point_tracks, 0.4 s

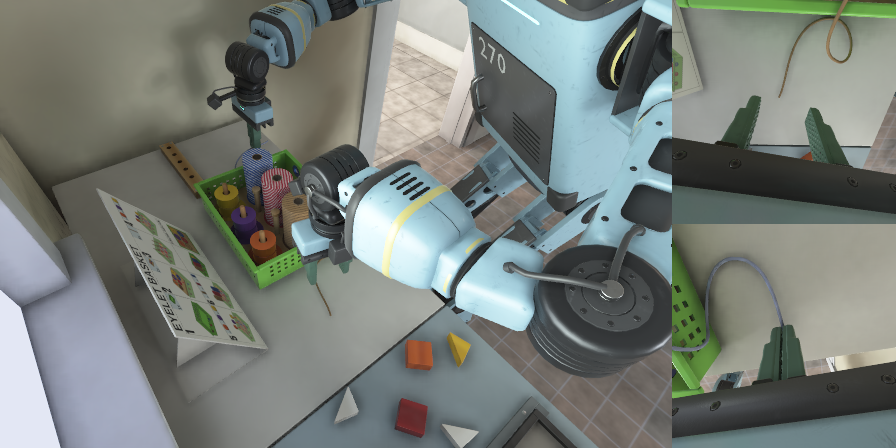R -206 -206 961, -8 68 73, -64 -60 48, 0. L -13 80 645, -6 68 73, 90 -28 33, 50. Base. Camera 1327, 6 -66 -75
0: (250.2, 98.9, 0.873)
1: (256.5, 144.1, 0.956)
2: (252.2, 140.1, 0.966)
10: (331.0, 222.2, 0.556)
11: (345.3, 263.2, 0.656)
12: (308.2, 276.4, 0.633)
base: (0.000, 0.000, 0.000)

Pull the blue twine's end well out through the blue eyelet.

0: (273.5, 86.7, 0.806)
1: (272.9, 137.8, 0.882)
2: (268.4, 133.5, 0.892)
10: (331.1, 222.2, 0.557)
11: (345.5, 263.2, 0.656)
12: (308.4, 276.4, 0.633)
